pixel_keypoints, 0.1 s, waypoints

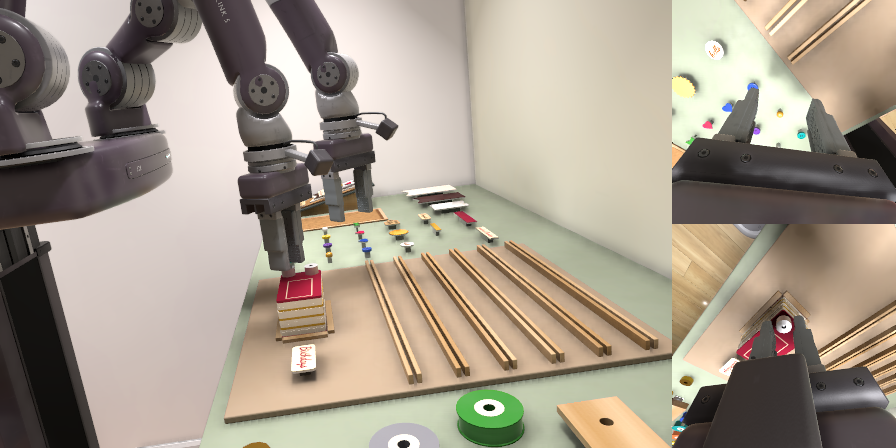R -68 46 717, 13 96 23, 51 -27 82, 24. L 26 -24 888, 12 96 24, -72 25 -64, 57. Base. Camera 292, -12 -96 -23

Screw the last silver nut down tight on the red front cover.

R437428503442563502459548502 L506371500498484500530469500 B500500500
